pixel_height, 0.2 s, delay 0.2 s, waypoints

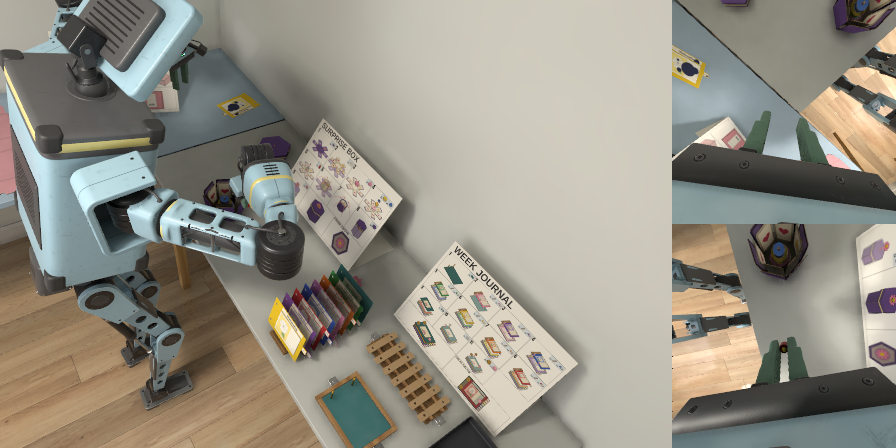R -117 1029 976, -13 97 20, 82 0 57, 11. L -382 952 1404, 1 100 -1, -42 0 -91, 37. Base. Camera 1267, 10 74 66, 99 -13 0

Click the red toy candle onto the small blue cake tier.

R228168224500500500496 L180082315500500500500 B500500500
